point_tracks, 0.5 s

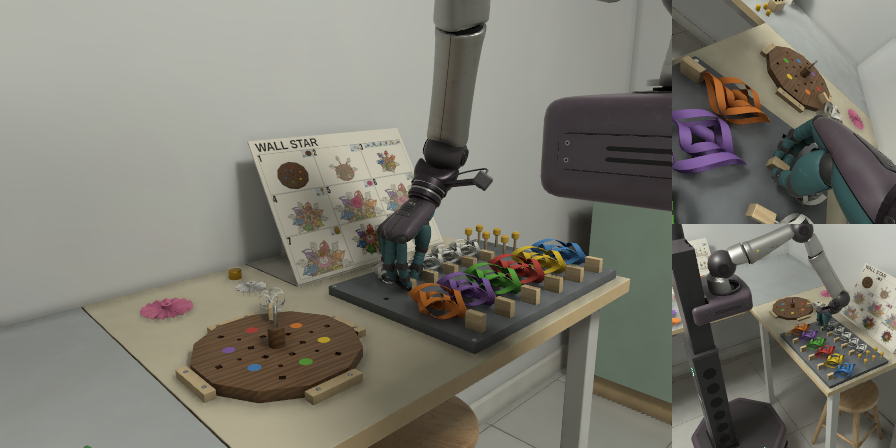R 126 94 935, 3 97 24, -76 18 -62, 7, tips 15 36 124, 23 59 125, 6 58 125, -10 40 64, -21 39 58. Base. Camera 339, -3 -97 -24
0: (407.9, 209.5, 0.907)
1: (413.0, 275.1, 0.944)
2: (402.3, 278.9, 0.927)
3: (0.015, 0.036, 0.124)
4: (0.023, 0.059, 0.125)
5: (0.006, 0.058, 0.125)
6: (-0.010, 0.040, 0.064)
7: (-0.021, 0.039, 0.058)
base: (0.000, 0.000, 0.000)

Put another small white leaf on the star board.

0: (407.3, 189.4, 0.897)
1: (411.0, 256.9, 0.932)
2: (403.1, 259.5, 0.920)
3: (0.016, 0.051, 0.119)
4: (0.023, 0.051, 0.123)
5: (0.006, 0.051, 0.122)
6: (-0.010, 0.040, 0.058)
7: (-0.021, 0.040, 0.054)
